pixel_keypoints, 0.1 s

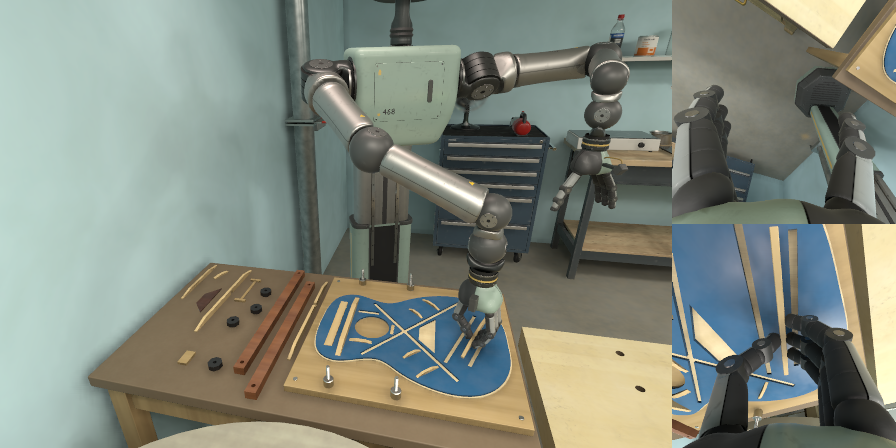R 321 256 910, 3 91 41, 81 22 -55, 3, tips 0 -12 145, 23 10 147, 0 9 147, -23 9 147. L 656 -57 1050, 3 91 41, -98 10 -14, 126, tips 0 76 145, 23 -74 147, 0 -74 147, -23 -74 147. Base. Camera 670, -3 -91 -41

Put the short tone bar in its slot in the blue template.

R644599500634662497641666502t500504498i500498499m500497499r500498499 L753402500 B500500500
